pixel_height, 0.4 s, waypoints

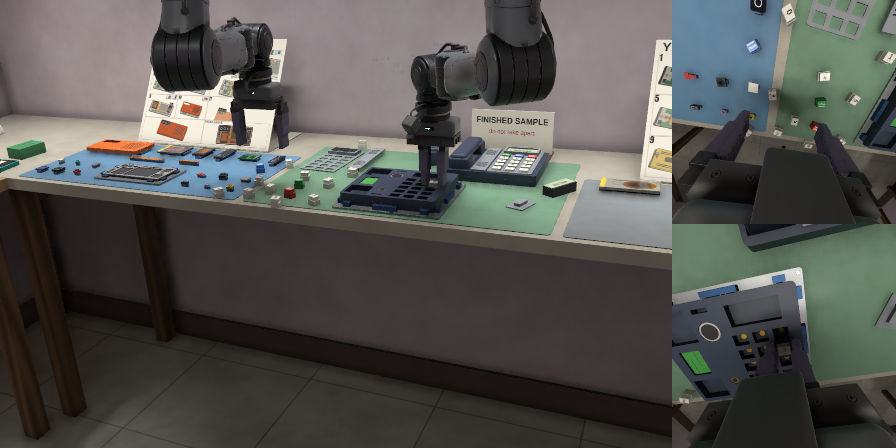R 169 453 1332, 0 100 1, 91 0 -42, 23. L -181 393 1469, 0 100 0, 91 0 -42, 94. Base. Camera 494, -2 38 93, 100 6 0

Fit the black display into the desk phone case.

R448168059500486500540 B500500500
